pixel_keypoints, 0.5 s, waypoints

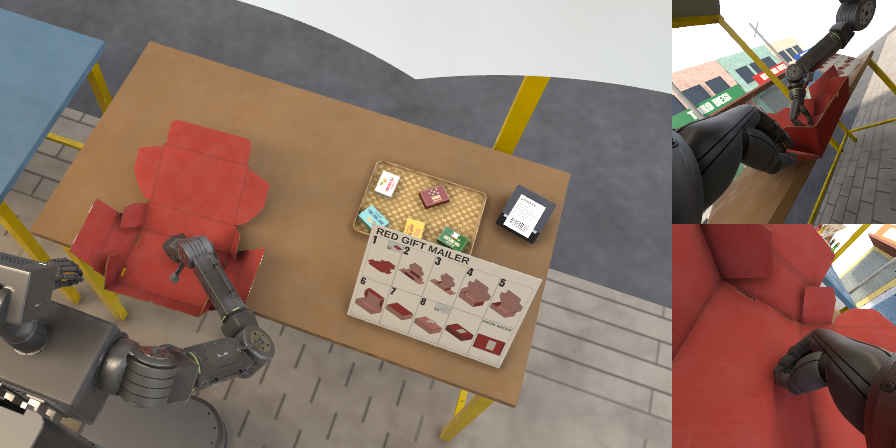R -433 97 1861, -4 45 89, -75 -61 27, 0, tips 11 36 103, 17 43 104, 4 45 104, -11 47 102, -23 49 92. L -666 144 1752, 55 12 83, -73 55 40, 6, tips 13 -30 104, 17 -48 105, 3 -49 105, -10 -49 102, -23 -51 91. Base. Camera 2533, 4 -45 -89

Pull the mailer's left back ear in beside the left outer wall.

R335527504345558504340551504t501497501i500503501m500501501r500500500l500500500 L220543472245570477260561478t500508500i500492500m500492500r500492500l500491500
